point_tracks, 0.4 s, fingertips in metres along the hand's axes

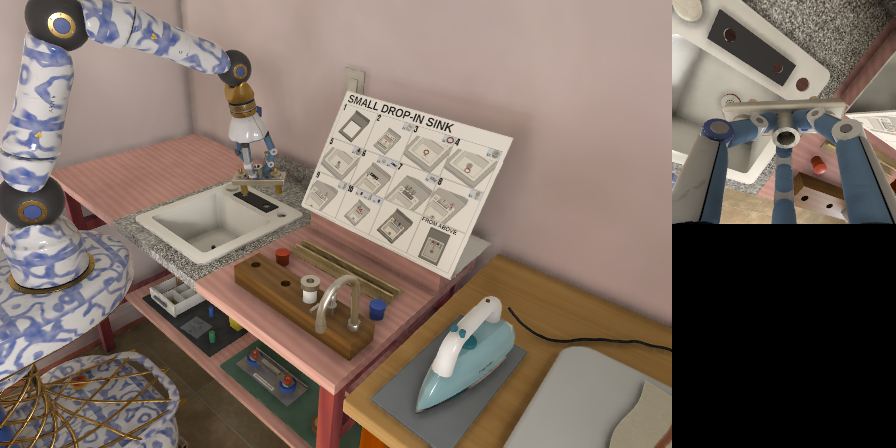R -194 -132 1136, 10 81 58, 80 29 -53, 19, tips 0 -16 145, 16 9 146, -16 9 146. Base. Camera 1340, 6 -86 -51
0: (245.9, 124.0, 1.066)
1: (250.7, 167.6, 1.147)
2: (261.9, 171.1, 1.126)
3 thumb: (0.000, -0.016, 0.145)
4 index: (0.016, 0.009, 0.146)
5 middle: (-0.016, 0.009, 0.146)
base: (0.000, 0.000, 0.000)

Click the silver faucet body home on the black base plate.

0: (249.2, 119.9, 1.104)
1: (252.6, 163.6, 1.178)
2: (257.2, 166.9, 1.162)
3 thumb: (0.000, 0.003, 0.135)
4 index: (-0.014, -0.004, 0.125)
5 middle: (0.014, -0.007, 0.126)
